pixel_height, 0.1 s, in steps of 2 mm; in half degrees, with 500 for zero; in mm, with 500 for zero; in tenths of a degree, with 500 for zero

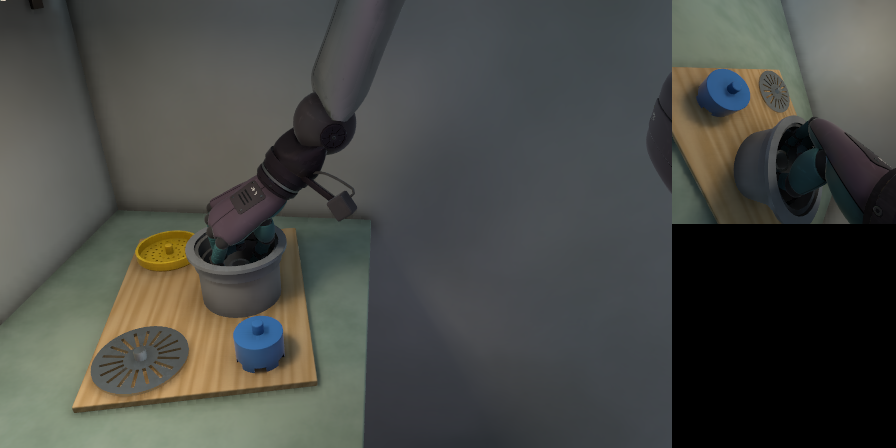R -135 383 559, -16 94 30, -85 3 -53, 16, tips 15 26 124, 15 68 126, 6 45 63, -10 43 57, -22 41 51. Base. Camera 1262, 0 49 87, 100 0 0

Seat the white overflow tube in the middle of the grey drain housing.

R239268438496500497485t500508498i501491498m500500500r500500500l500500500 B500500500
